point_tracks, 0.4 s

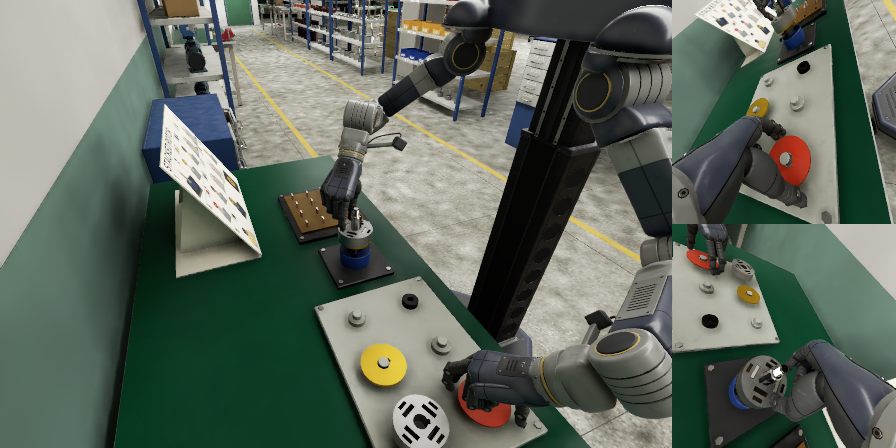R 25 -8 797, 2 82 57, -41 52 -75, 19, tips 15 23 124, 15 71 125, 6 44 70, -10 40 63, -22 40 56. L 238 279 547, 1 82 58, 81 33 -49, 92, tips 15 7 125, 24 -100 126, 6 -100 125, -10 -40 66, -22 -39 60. Base. Camera 564, -1 -82 -58
0: (345.9, 172.8, 0.729)
1: (349.0, 215.3, 0.812)
2: (342.5, 224.0, 0.782)
3: (0.015, 0.023, 0.124)
4: (0.015, 0.071, 0.125)
5: (0.006, 0.044, 0.070)
6: (-0.010, 0.040, 0.063)
7: (-0.022, 0.040, 0.056)
10: (505.1, 353.3, 0.477)
11: (521.9, 419.6, 0.520)
12: (450.4, 378.8, 0.574)
13: (0.015, 0.007, 0.125)
14: (0.024, -0.100, 0.126)
15: (0.006, -0.100, 0.125)
16: (-0.010, -0.040, 0.066)
17: (-0.022, -0.039, 0.060)
base: (0.000, 0.000, 0.000)

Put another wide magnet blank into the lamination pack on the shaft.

0: (346.2, 167.3, 0.729)
1: (348.1, 210.4, 0.812)
2: (342.0, 218.9, 0.782)
3: (0.016, 0.023, 0.124)
5: (0.006, 0.044, 0.073)
6: (-0.010, 0.040, 0.065)
7: (-0.021, 0.040, 0.058)
10: (505.1, 353.3, 0.477)
11: (521.7, 419.5, 0.520)
12: (450.5, 378.8, 0.574)
13: (0.015, 0.006, 0.125)
14: (0.024, -0.099, 0.126)
15: (0.007, -0.101, 0.125)
17: (-0.021, -0.039, 0.059)
